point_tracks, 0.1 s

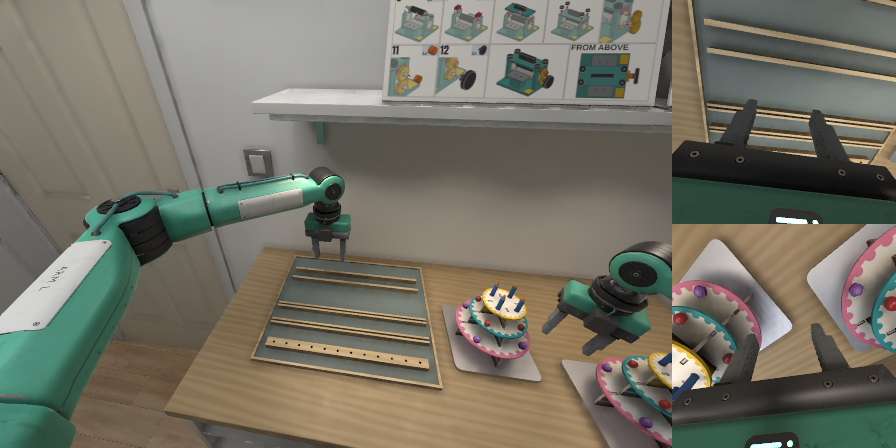R 480 235 531, -8 80 59, 78 42 -46, 60. L -17 84 706, 4 84 55, 98 6 -16, 60. Base. Camera 614, 0 -83 -55
0: (607.6, 300.6, 0.460)
1: (544.3, 325.2, 0.550)
2: (590.6, 349.1, 0.513)
10: (326.6, 216.6, 0.641)
11: (343.3, 254.9, 0.700)
12: (314.8, 252.5, 0.713)
base: (0.000, 0.000, 0.000)

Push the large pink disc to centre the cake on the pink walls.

0: (600.0, 310.5, 0.480)
1: (539.0, 333.3, 0.567)
2: (582.6, 354.4, 0.536)
10: (351.6, 222.0, 0.628)
11: (367.0, 261.6, 0.682)
12: (337.9, 257.6, 0.702)
